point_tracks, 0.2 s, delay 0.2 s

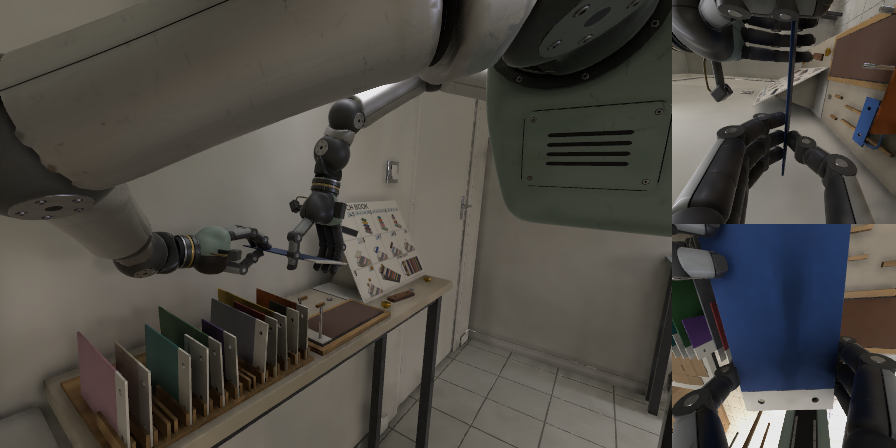R -51 82 683, -18 98 -6, 59 16 79, 82, tips 0 -53 144, 23 47 146, 0 47 146, -23 47 146. L -169 52 718, 62 2 79, -11 99 6, 0, tips 0 11 144, 23 -6 146, 0 -5 147, -23 -5 146. Base. Camera 1166, 5 -99 -14
0: (320.9, 205.5, 0.691)
1: (292.8, 261.1, 0.643)
2: (325.5, 264.4, 0.723)
3: (0.000, -0.053, 0.144)
4: (0.023, 0.047, 0.146)
5: (0.000, 0.047, 0.146)
6: (-0.023, 0.047, 0.146)
10: (204.9, 249.6, 0.624)
11: (255.9, 251.8, 0.719)
12: (256.8, 242.6, 0.718)
13: (0.000, 0.011, 0.144)
14: (0.023, -0.006, 0.146)
15: (0.000, -0.005, 0.147)
16: (-0.023, -0.005, 0.146)
base: (0.000, 0.000, 0.000)

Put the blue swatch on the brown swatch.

0: (321.0, 205.4, 0.691)
1: (295.6, 261.3, 0.649)
2: (323.5, 264.1, 0.718)
3: (0.000, -0.026, 0.143)
4: (0.023, 0.033, 0.146)
5: (0.000, 0.032, 0.146)
6: (-0.023, 0.033, 0.146)
10: (204.9, 249.5, 0.624)
11: (255.7, 254.0, 0.719)
12: (257.0, 240.2, 0.718)
13: (0.000, 0.017, 0.144)
14: (0.023, -0.013, 0.146)
15: (0.000, -0.013, 0.147)
16: (-0.023, -0.013, 0.146)
